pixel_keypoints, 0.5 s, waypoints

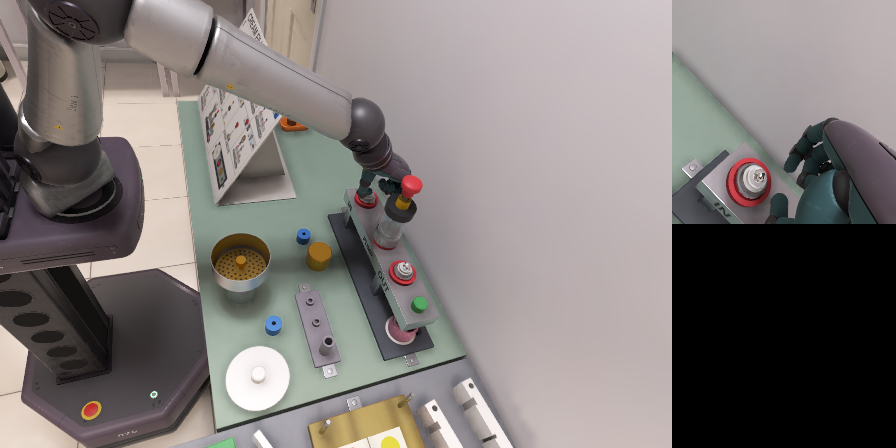R 82 -63 777, -19 63 75, 83 -31 47, 12, tips 17 28 107, 17 66 109, 6 43 75, -10 40 66, -21 39 60. Base. Camera 1476, 19 -63 -75

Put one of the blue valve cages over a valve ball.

R556386500516465474559442525t497460516i506536517m500562551r500501499l500500500 B500500500
